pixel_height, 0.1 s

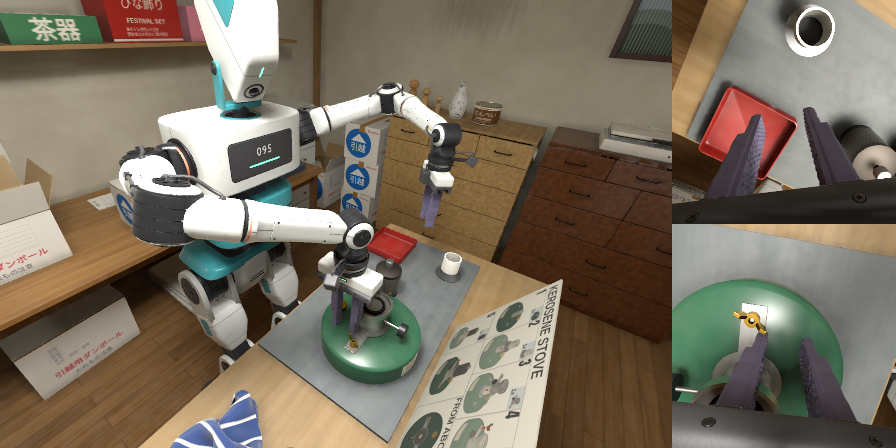R 48 579 483, 0 100 -1, -82 1 57, 34. L 301 499 826, 0 100 0, 4 0 -100, 42. Base. Camera 682, 3 54 84, 100 -5 0

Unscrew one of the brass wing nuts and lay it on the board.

R336330103500500500499 L426218183500500500500 B500500500
